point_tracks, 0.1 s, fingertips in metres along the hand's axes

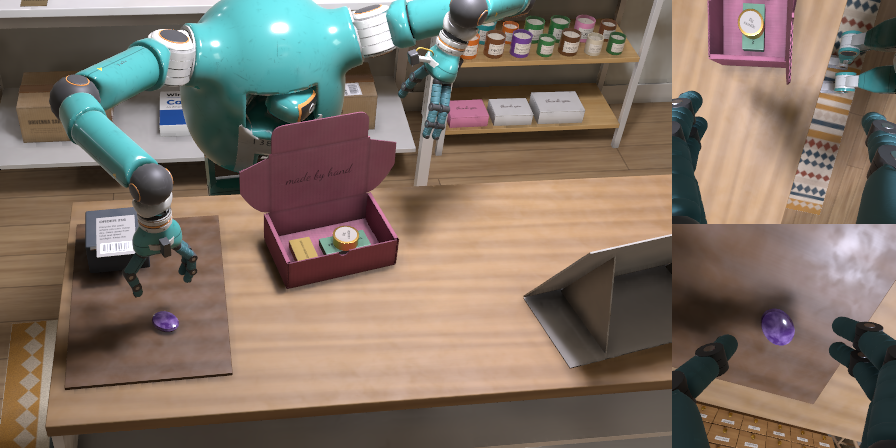R -325 106 1761, -5 74 67, 85 -33 42, 78, tips 0 -48 145, 12 47 147, -12 46 147. L 166 -229 1922, -37 77 52, -34 -63 70, 126, tips 0 75 145, 12 -74 147, -12 -74 147. Base. Camera 1373, 5 -74 -67
0: (155.6, 232.7, 1.681)
1: (136.2, 289.1, 1.741)
2: (184.6, 270.7, 1.782)
3 thumb: (0.000, -0.048, 0.145)
4 index: (0.012, 0.047, 0.147)
5 middle: (-0.012, 0.046, 0.147)
10: (442.0, 59.7, 1.860)
11: (402.9, 91.2, 1.973)
12: (431.5, 130.7, 1.872)
13 thumb: (0.000, 0.075, 0.145)
14 index: (0.012, -0.074, 0.147)
15 middle: (-0.012, -0.074, 0.147)
base: (0.000, 0.000, 0.000)

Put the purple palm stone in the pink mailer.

0: (156.2, 234.9, 1.682)
1: (137.1, 291.6, 1.741)
2: (184.3, 272.7, 1.784)
3 thumb: (0.000, -0.046, 0.145)
4 index: (0.012, 0.045, 0.147)
5 middle: (-0.012, 0.045, 0.147)
10: (442.0, 59.6, 1.860)
11: (402.9, 91.1, 1.973)
12: (431.5, 130.6, 1.871)
14 index: (0.012, -0.073, 0.147)
15 middle: (-0.012, -0.073, 0.147)
